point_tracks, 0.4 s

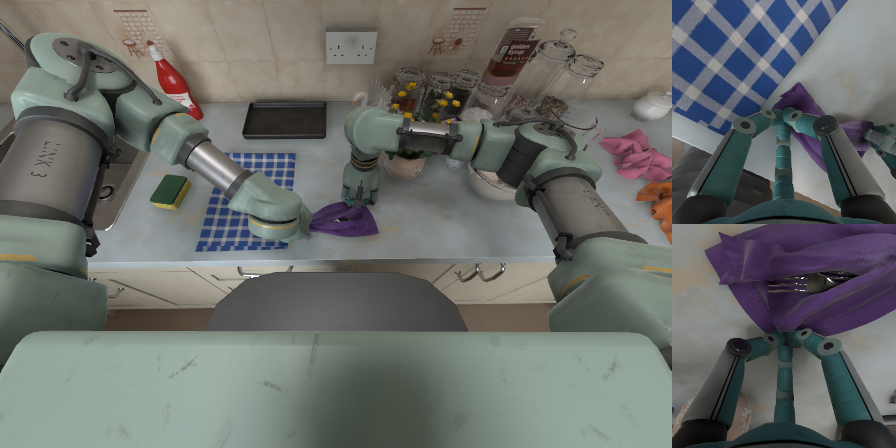R 62 -63 673, 0 49 87, -78 -55 31, 1, tips 0 -7 146, 8 6 146, -7 6 147. L -97 2 632, 1 9 100, 26 -96 8, 0, tips 0 5 147, 2 -4 146, -10 -6 147. Base. Head 0 60. Camera 1482, 0 -49 -87
0: (361.8, 170.1, 0.568)
1: (361.0, 201.9, 0.670)
2: (354.7, 197.8, 0.676)
3: (0.000, -0.007, 0.146)
4: (0.008, 0.006, 0.146)
5: (-0.007, 0.006, 0.147)
10: (288.1, 218.9, 0.513)
11: (298.3, 220.0, 0.633)
12: (296.2, 227.5, 0.632)
13: (0.000, 0.005, 0.147)
14: (0.002, -0.004, 0.146)
15: (-0.010, -0.006, 0.147)
base: (0.000, 0.000, 0.000)
head: (0.002, 1.048)

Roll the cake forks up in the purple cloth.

0: (365.9, 167.2, 0.549)
1: (371.7, 204.9, 0.643)
2: (351.1, 191.9, 0.664)
3: (0.000, 0.025, 0.121)
4: (-0.030, -0.017, 0.107)
5: (0.030, -0.018, 0.107)
10: (288.1, 219.0, 0.512)
11: (299.6, 215.5, 0.634)
12: (294.9, 232.2, 0.630)
13: (0.000, -0.016, 0.133)
14: (-0.021, 0.012, 0.125)
15: (0.016, 0.010, 0.127)
